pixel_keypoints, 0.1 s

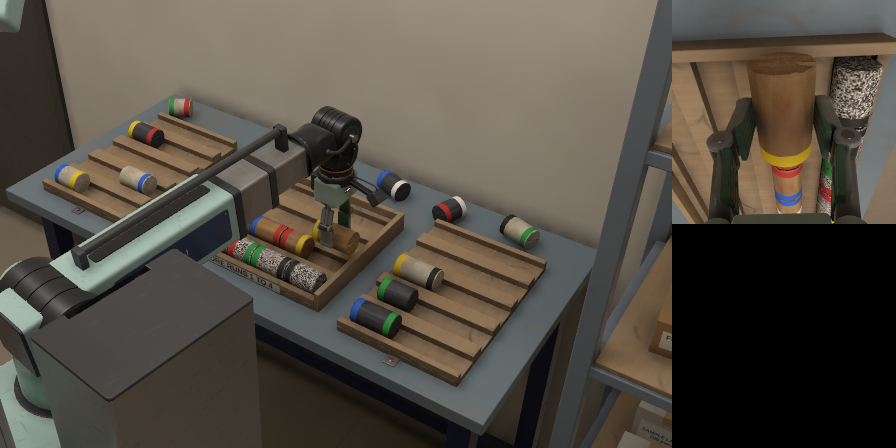R 0 16 1658, 0 80 60, -56 49 -67, 47. Base. Camera 1082, 1 -80 -60

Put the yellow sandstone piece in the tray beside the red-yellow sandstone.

R491432507499498505483519510 B500500500
